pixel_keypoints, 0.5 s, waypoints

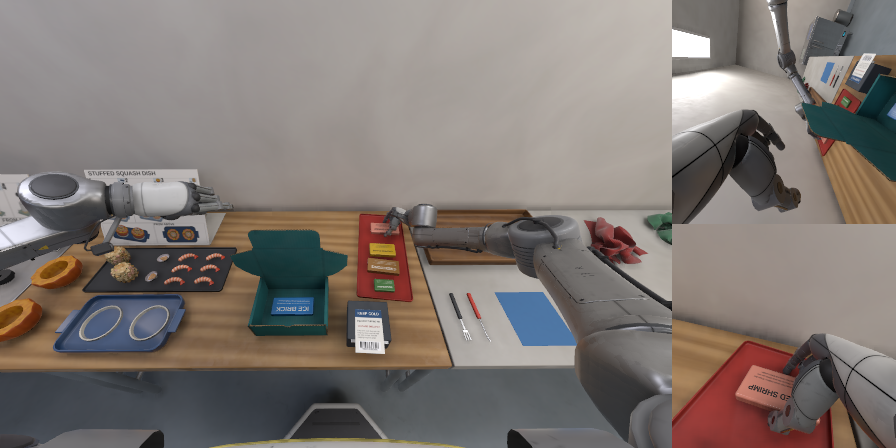R 212 15 963, -40 60 69, 13 -71 69, 39, tips 12 13 134, 16 89 135, 7 47 81, -11 43 71. L -294 -35 540, 26 4 96, -95 18 25, 41, tips 12 -12 134, 16 -90 136, 6 -47 80, -11 -44 72. Base. Head 0 46. Camera 1625, 0 -69 -72

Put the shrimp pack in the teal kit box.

R565477500548508507548498493t501512499i501483499m500500498r500500499 L329468500367481502389472499t500501500m500500500r500500500 B500500500 E500500
